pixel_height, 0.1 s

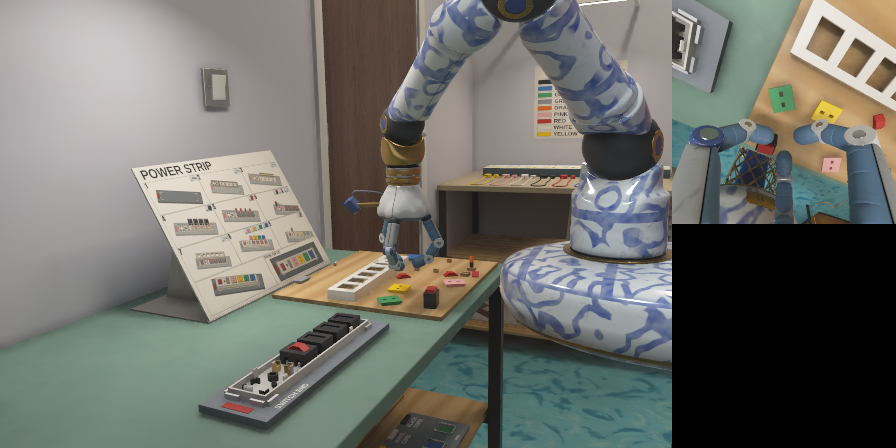R 110 275 1016, 0 100 -1, 51 1 86, 25, tips 0 -21 133, 18 10 133, -18 10 133. Base. Camera 348, -1 19 98, 100 4 0

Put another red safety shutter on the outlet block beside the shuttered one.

R417260072501537499499t500500500i500500500m500500500 B500500500
